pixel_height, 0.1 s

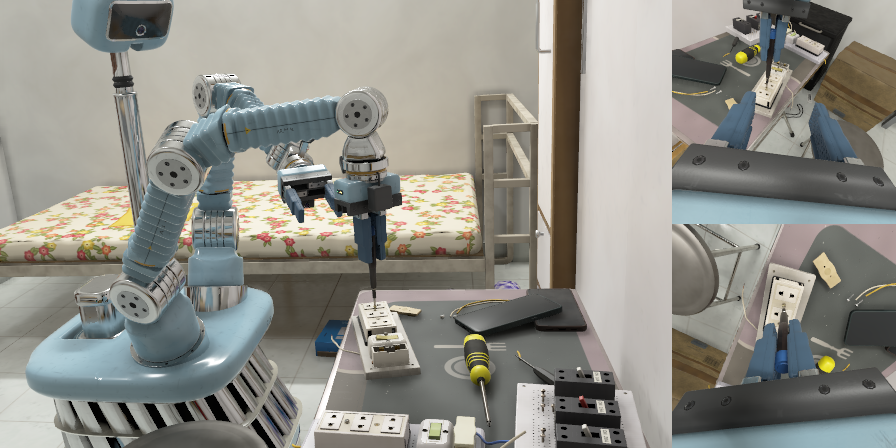R 33 333 1022, 0 100 0, 87 -1 49, 14. L -52 298 1180, 29 34 -90, -95 0 -31, 61. Camera 474, -2 27 96, 100 7 0

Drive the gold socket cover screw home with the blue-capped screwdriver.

R371255134500559501487 L318209175500500500500
